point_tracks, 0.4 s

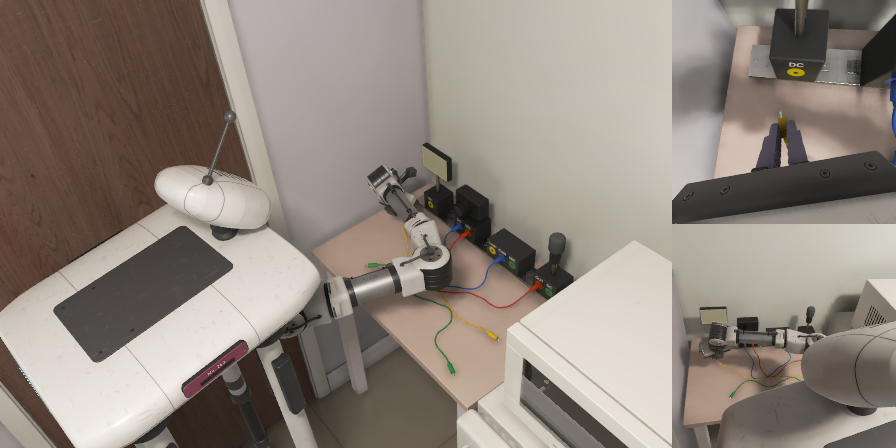R 218 -33 1978, 41 40 82, 78 31 -54, 10. Base. Camera 1378, -14 -73 -67
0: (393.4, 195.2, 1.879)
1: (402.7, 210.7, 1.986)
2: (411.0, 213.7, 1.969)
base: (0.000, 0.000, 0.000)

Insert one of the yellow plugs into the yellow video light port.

0: (395.1, 190.1, 1.897)
1: (409.9, 207.8, 1.993)
2: (414.4, 210.7, 1.979)
